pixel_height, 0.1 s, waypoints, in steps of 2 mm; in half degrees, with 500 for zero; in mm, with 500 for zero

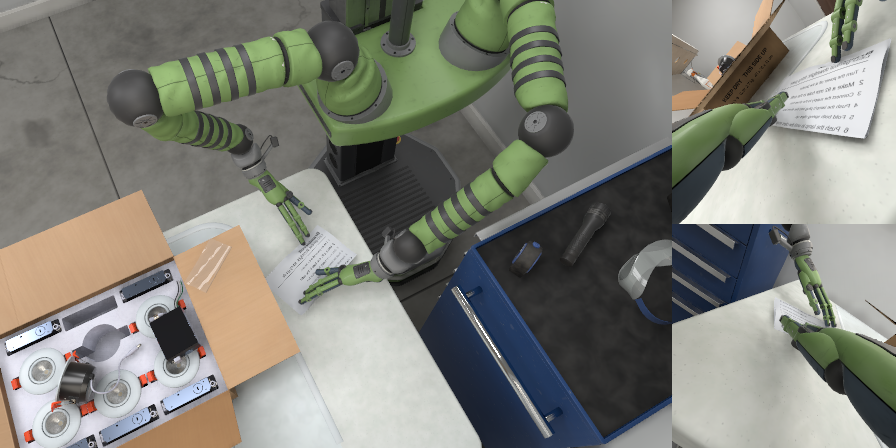R -155 1327 647, 12 99 -10, 55 -15 -82, 28, tips 63 122 84, 27 162 112, 7 169 123. L 32 1318 400, -12 97 -23, 98 15 15, 26, tips 63 -122 85, 27 -155 120, 5 -170 123. Camera 2061, 0 91 42, 100 0 0

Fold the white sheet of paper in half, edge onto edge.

R282212362501500501501t500500501i500500500m498502499 L356272375522486504505t501500500i500494493m500497496
